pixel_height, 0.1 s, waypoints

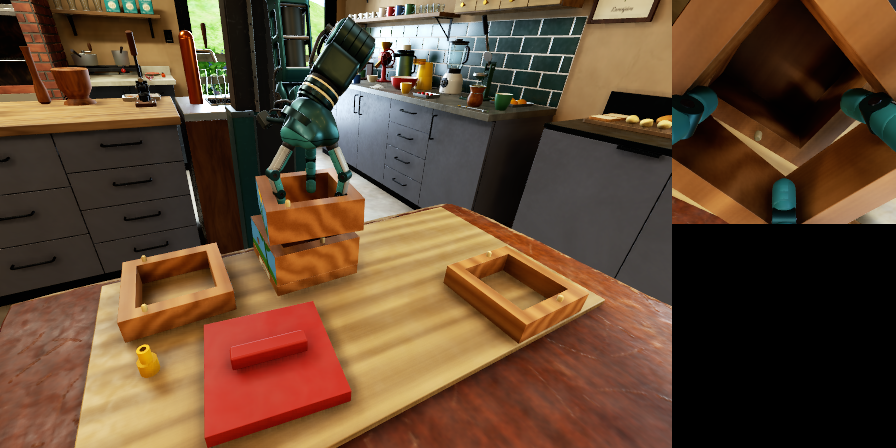R -38 234 534, 0 100 -2, 83 1 56, 89, tips 0 -57 153, 44 26 156, -43 25 156. Base. Camera 400, 1 48 88, 100 -3 0

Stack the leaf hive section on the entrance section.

R308194162501491500559t500461490i551529478m448530478 B501500500
